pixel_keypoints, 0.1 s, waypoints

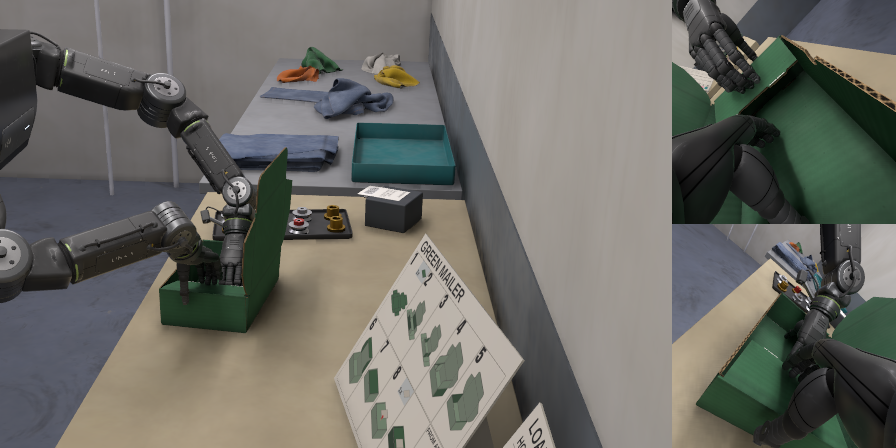R -271 124 1666, -1 91 42, 30 -40 87, 67, tips 13 0 105, 17 81 105, 4 78 105, -11 79 102, -23 79 90. L -222 138 1817, -1 94 33, 5 -33 94, 81, tips 13 19 99, 18 -97 100, 3 -98 101, -10 -98 97, -24 -95 81. Base. Camera 787, 2 -93 -36

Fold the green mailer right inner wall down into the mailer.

R364543498350639500367610498t500500500i500498500m500501500r500500501l500500499 L392522501398586502390616502t501498502i500500500m500509503r500500500l500501501 B500500500
